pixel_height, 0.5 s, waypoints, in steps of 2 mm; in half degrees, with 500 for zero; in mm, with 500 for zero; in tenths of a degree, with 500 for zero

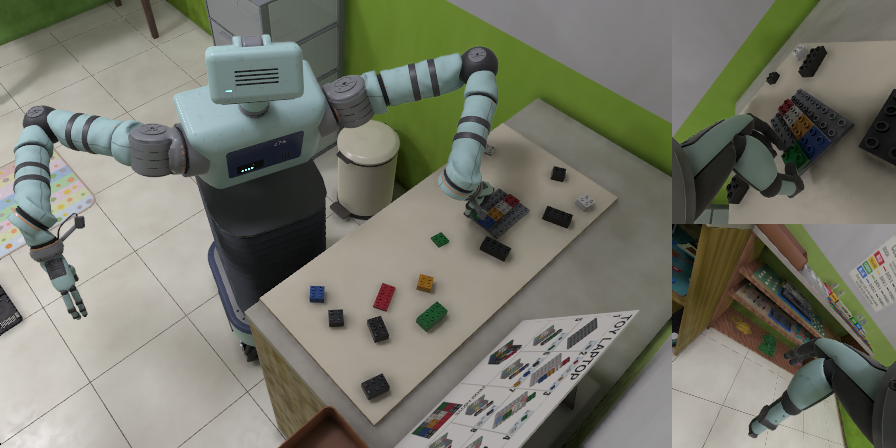R -576 1068 603, 0 100 0, 41 0 -91, 81, tips 13 -10 103, 18 89 104, 3 90 105. L 344 1041 828, 0 100 1, -74 0 -67, 12, tips 14 -21 91, 15 -54 92, 5 -37 63. Base. Camera 1892, 0 80 60, 100 0 0

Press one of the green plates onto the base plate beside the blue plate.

R077295412500500500500 L475209425500500500489t501493500i502509500m499500499 B500500500
